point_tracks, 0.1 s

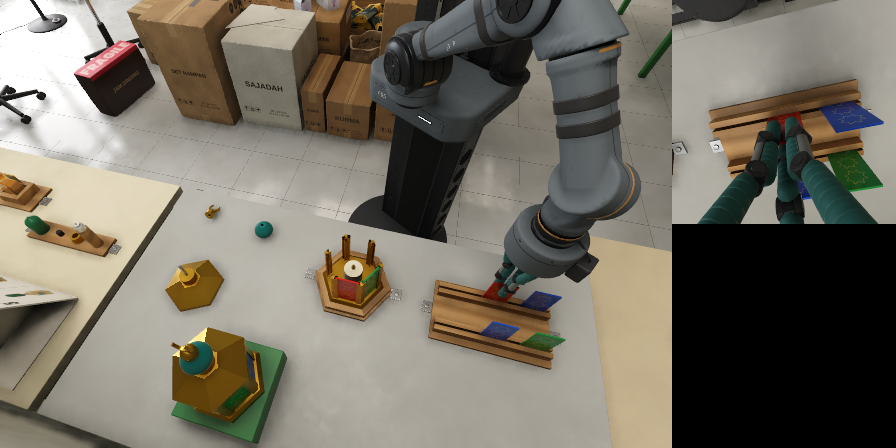R 323 120 676, 3 56 83, 97 -23 12, 7. Base. Camera 718, -2 -56 -83
0: (529.9, 255.2, 0.577)
1: (496.7, 287.3, 0.674)
2: (509.6, 283.8, 0.678)
base: (0.000, 0.000, 0.000)

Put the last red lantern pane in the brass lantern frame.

0: (530.7, 254.3, 0.574)
1: (499.0, 286.2, 0.672)
2: (508.5, 283.6, 0.675)
